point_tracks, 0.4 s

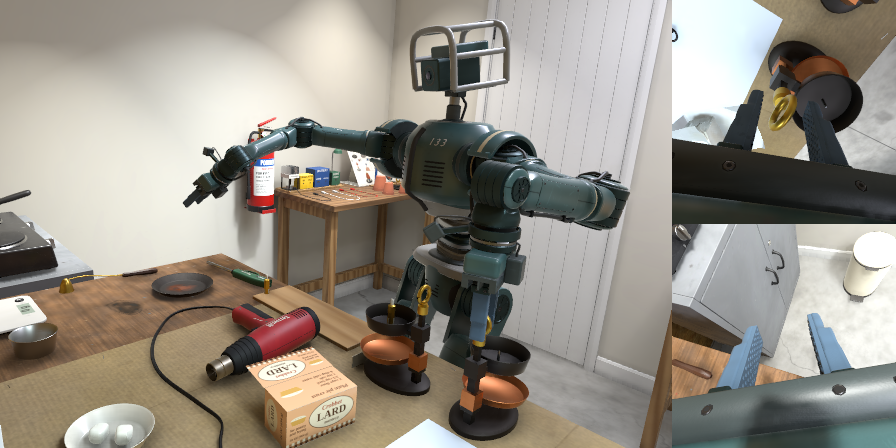R -425 -68 1469, -72 55 42, 35 -23 91, 45. L 214 149 722, -4 97 26, 51 -20 83, 40. Base. Camera 1394, 5 -97 -25
0: (217.5, 176.4, 1.419)
1: (185.5, 202.1, 1.440)
2: (198.9, 198.1, 1.498)
10: (491.2, 246.3, 0.691)
11: (486.6, 317.1, 0.747)
12: (475.7, 332.3, 0.697)
base: (0.000, 0.000, 0.000)

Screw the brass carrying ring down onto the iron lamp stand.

0: (217.5, 176.4, 1.419)
1: (185.5, 202.1, 1.439)
2: (198.9, 198.1, 1.499)
10: (491.9, 246.3, 0.691)
11: (468.5, 316.1, 0.748)
12: (496.4, 333.5, 0.696)
